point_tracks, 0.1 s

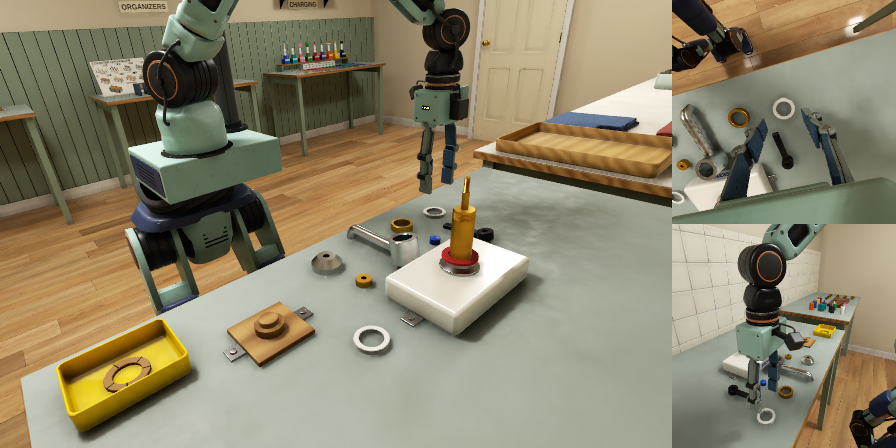R 212 -95 822, 6 90 44, 76 -33 56, 62. Base. Camera 374, -6 -90 -44
0: (439.3, 119.7, 0.769)
1: (423.7, 182.8, 0.798)
2: (447.6, 172.5, 0.845)
base: (0.000, 0.000, 0.000)

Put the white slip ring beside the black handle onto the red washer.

0: (438.6, 126.9, 0.775)
1: (423.4, 189.3, 0.805)
2: (447.2, 178.6, 0.851)
